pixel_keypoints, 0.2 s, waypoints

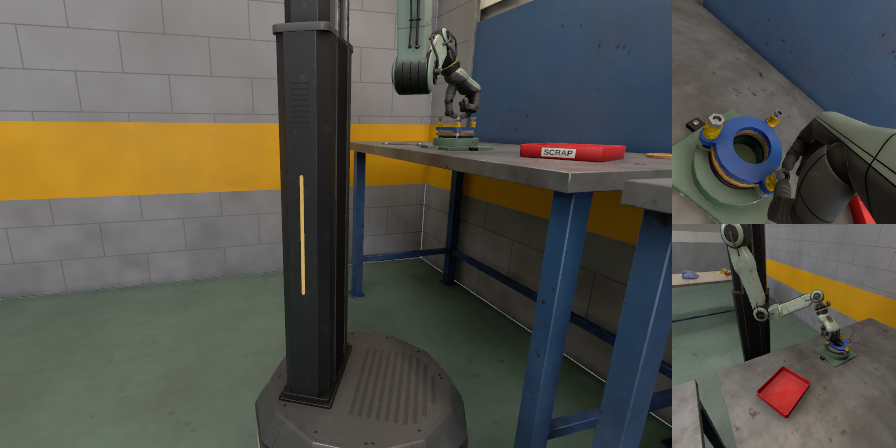R 426 -359 1287, -1 97 25, 94 -8 34, 5, tips 22 37 128, 24 71 131, 8 52 90, -13 48 79. Base. Camera 942, 1 -97 -26

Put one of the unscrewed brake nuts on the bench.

R625288501621343500623343501t501506497i501494496m500500497r500500496 B500500500
